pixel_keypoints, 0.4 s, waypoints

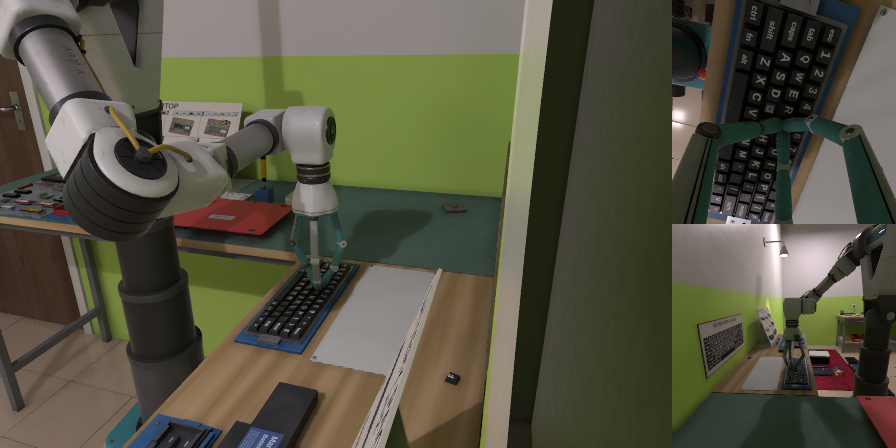R -31 111 950, 4 93 37, 84 17 -51, 0, tips 0 -6 199, 4 2 199, -6 3 199. Base. Camera 474, -3 -93 -37

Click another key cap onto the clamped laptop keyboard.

R479500500469582511496593489t500524489i470483483m529484484 B500500500
